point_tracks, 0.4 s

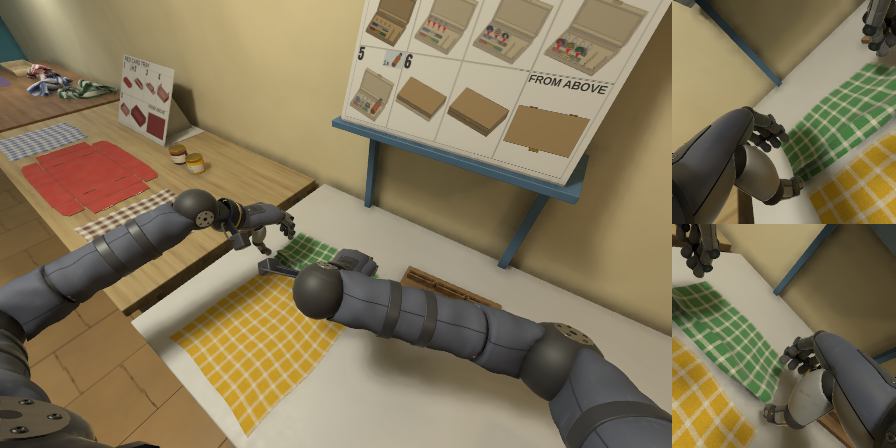R 23 127 597, 10 62 78, 37 -75 55, 56, tips 15 11 125, 21 82 125, 4 82 125, -13 83 121, -28 85 109. L -138 43 690, 12 64 76, -71 60 -38, 48, tips 15 -15 124, 21 -78 125, 4 -78 125, -12 -79 122, -28 -81 109. Base. Head 18 42. Camera 568, 0 -74 -67
0: (341.5, 253.2, 0.503)
1: (339.4, 301.0, 0.576)
2: (352.4, 269.1, 0.618)
3: (0.015, 0.011, 0.125)
4: (0.021, 0.082, 0.125)
5: (0.004, 0.082, 0.125)
6: (-0.013, 0.083, 0.121)
7: (-0.028, 0.085, 0.109)
10: (261.4, 207.1, 0.598)
11: (266.0, 250.2, 0.677)
12: (288.3, 232.5, 0.703)
13: (0.015, -0.015, 0.124)
14: (0.021, -0.078, 0.125)
15: (0.004, -0.078, 0.125)
16: (-0.012, -0.079, 0.122)
17: (-0.028, -0.081, 0.109)
base: (0.000, 0.000, 0.000)
head: (0.316, 0.734)

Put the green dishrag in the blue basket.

0: (341.0, 250.1, 0.506)
1: (339.3, 299.2, 0.576)
2: (350.9, 267.0, 0.620)
3: (0.015, 0.010, 0.124)
4: (0.021, 0.083, 0.125)
7: (-0.027, 0.085, 0.109)
10: (258.1, 204.8, 0.594)
11: (262.6, 249.1, 0.670)
12: (285.0, 231.4, 0.698)
15: (0.003, -0.079, 0.125)
